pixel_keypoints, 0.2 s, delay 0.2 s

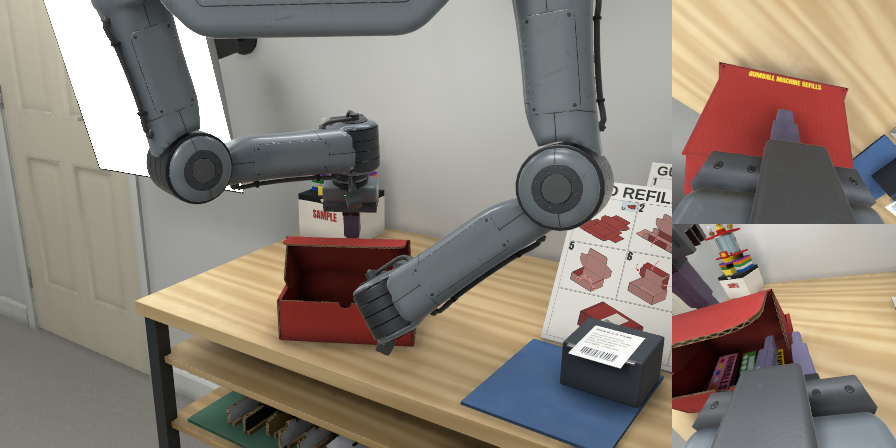R 123 100 1243, 17 -6 98, 98 9 -17, 24. L 31 31 1315, 5 87 49, 99 2 -14, 0. Base. Camera 588, -2 -95 -30

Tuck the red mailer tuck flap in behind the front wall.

R554592429547582436569583438 L513437499522525499508524500 B500500500
